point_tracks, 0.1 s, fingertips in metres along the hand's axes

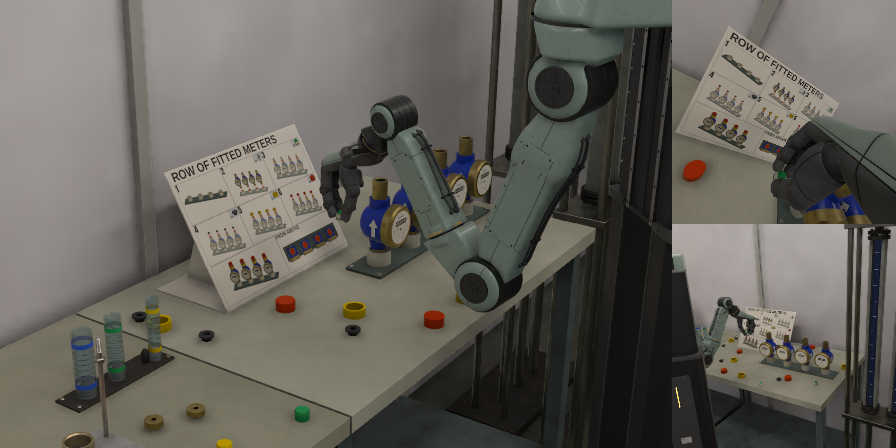R 9 -27 2145, -4 91 41, -58 -36 73, 10, tips 20 40 148, 31 68 150, 8 70 150, -14 52 67. Base. Camera 941, 0 -93 -37
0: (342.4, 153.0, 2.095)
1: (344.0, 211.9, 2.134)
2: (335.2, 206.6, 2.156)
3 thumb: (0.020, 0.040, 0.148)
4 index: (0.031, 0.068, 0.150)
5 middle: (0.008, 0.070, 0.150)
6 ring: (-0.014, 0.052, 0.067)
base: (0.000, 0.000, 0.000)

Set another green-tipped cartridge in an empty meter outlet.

0: (353.0, 136.9, 2.128)
1: (352.4, 194.2, 2.171)
2: (346.7, 190.7, 2.186)
3 thumb: (0.021, 0.049, 0.146)
4 index: (0.030, 0.064, 0.149)
5 middle: (0.008, 0.066, 0.148)
6 ring: (-0.014, 0.051, 0.067)
